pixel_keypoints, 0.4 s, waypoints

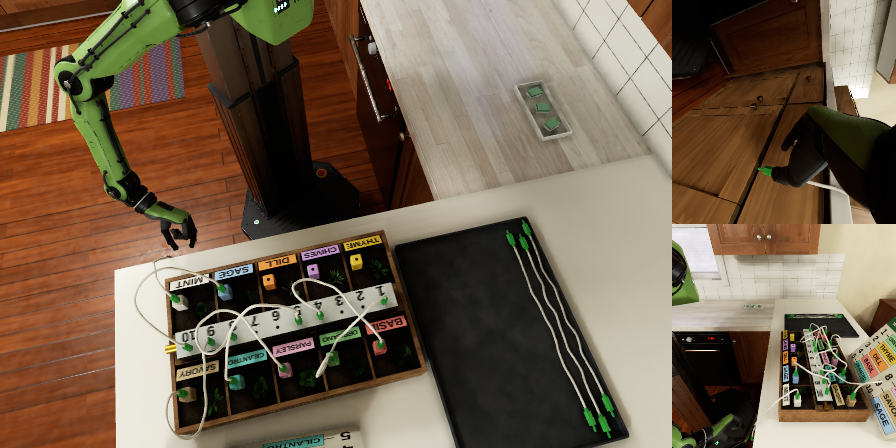R -425 58 1217, 12 93 36, 99 -15 5, 16, tips 15 25 124, 15 69 125, 7 43 74, -10 40 66. Base. Camera 1934, -2 -43 -90

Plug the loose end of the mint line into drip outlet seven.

R344493509342554506358553506t500500500i500500500m500500500r500500500 B500500500
